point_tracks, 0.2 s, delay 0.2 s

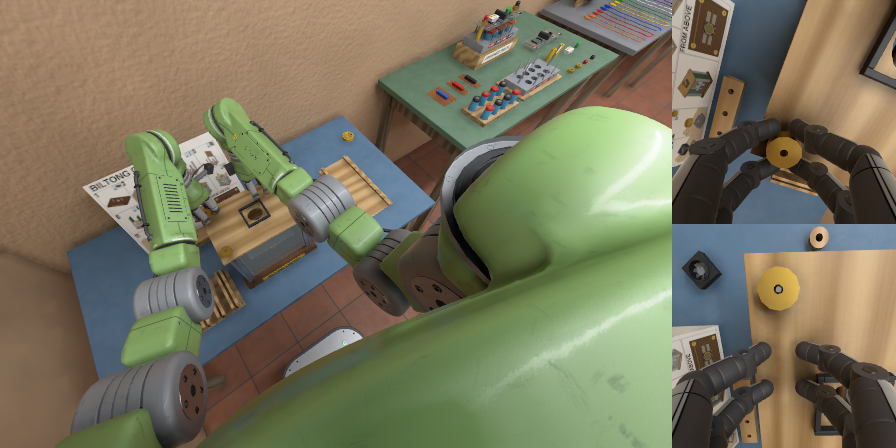R -241 -108 801, 0 47 88, 57 72 -38, 20, tips 19 -18 147, 18 18 147, -18 18 147, -18 -18 146. L -374 -29 759, -1 47 88, 82 51 -27, 5, tips 18 11 146, 18 -11 146, -18 -10 145, -18 11 146. Base. Camera 1668, 0 -48 -88
0: (244.2, 160.8, 0.695)
1: (253.0, 183.2, 0.809)
2: (259.0, 192.0, 0.794)
3: (0.019, -0.018, 0.147)
4: (0.018, 0.018, 0.147)
5: (-0.018, 0.018, 0.147)
6: (-0.018, -0.018, 0.146)
10: (184.8, 188.5, 0.654)
11: (208.5, 215.2, 0.756)
12: (202.4, 210.8, 0.763)
13: (0.018, 0.011, 0.146)
14: (0.018, -0.011, 0.146)
15: (-0.018, -0.010, 0.145)
16: (-0.018, 0.011, 0.146)
base: (0.000, 0.000, 0.000)

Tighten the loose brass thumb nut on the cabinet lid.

0: (245.9, 164.0, 0.705)
1: (254.0, 185.1, 0.820)
2: (261.1, 195.6, 0.801)
4: (0.018, 0.026, 0.149)
5: (-0.018, 0.024, 0.149)
10: (185.3, 189.4, 0.657)
11: (208.1, 215.5, 0.760)
12: (203.5, 211.9, 0.765)
13: (0.018, 0.000, 0.141)
14: (0.018, 0.007, 0.138)
15: (-0.018, 0.008, 0.137)
16: (-0.018, -0.005, 0.139)
